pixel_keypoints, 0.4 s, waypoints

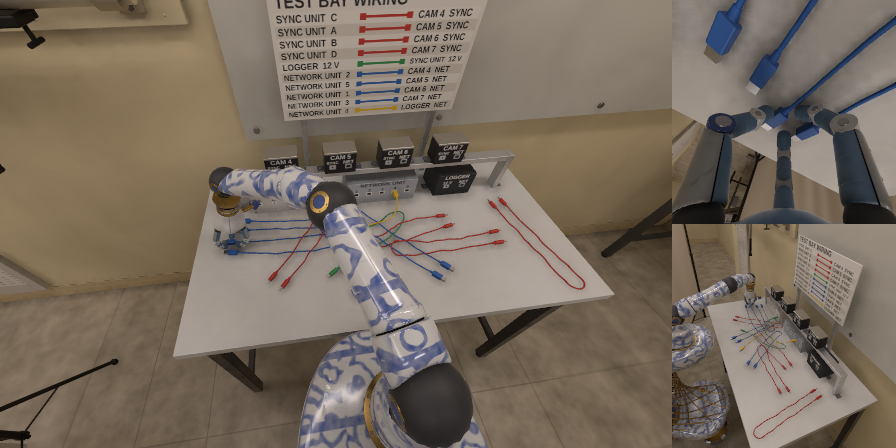R -330 55 874, -21 64 74, 28 77 -58, 29, tips 0 -22 147, 19 11 146, -20 12 147. Base. Head -8 50. Camera 1523, 0 -64 -77

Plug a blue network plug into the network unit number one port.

R394489506397520501397533511t500507500i493496500m508496500 B500500500
